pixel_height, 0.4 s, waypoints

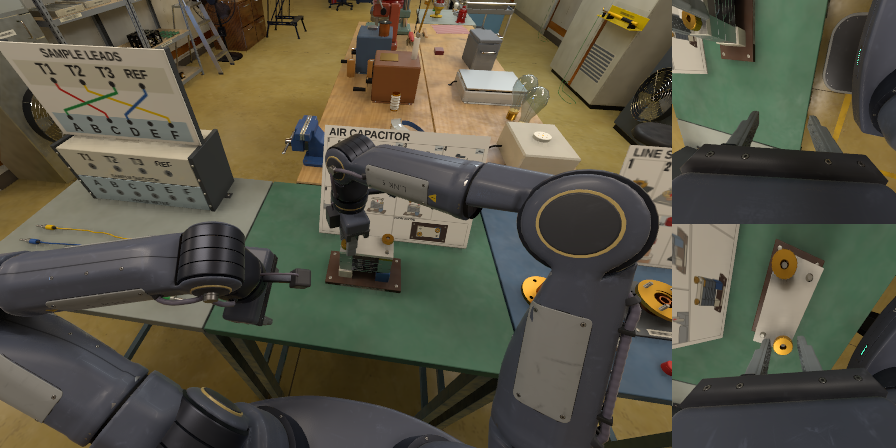R 27 496 405, 0 100 0, 29 0 -96, 37. L -121 477 257, 9 95 29, -13 30 -94, 70. Base. Camera 630, 0 73 68, 100 0 0

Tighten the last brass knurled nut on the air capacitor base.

R347242133500448500500 L270297153 B500500500
